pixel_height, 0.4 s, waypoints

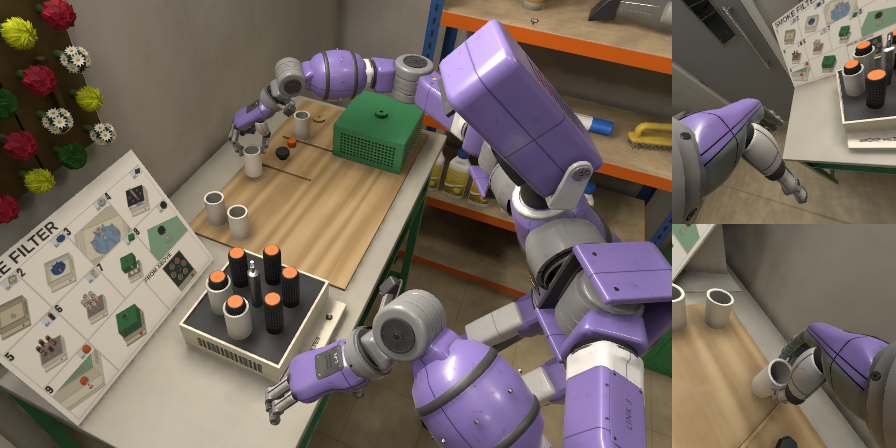R -188 784 1019, 0 100 0, -100 0 -6, 37, tips 15 20 124, 23 74 125, 6 72 125, -10 40 62. L -3 679 315, 0 100 0, 99 0 12, 96, tips 15 12 123, 21 -106 124, 4 -106 125, -13 -107 122. Base. Camera 882, 3 72 70, 100 -4 0

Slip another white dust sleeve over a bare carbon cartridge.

R247154142500510500485t501517497i499490498m500491498r500501496 L316395202 B500500500
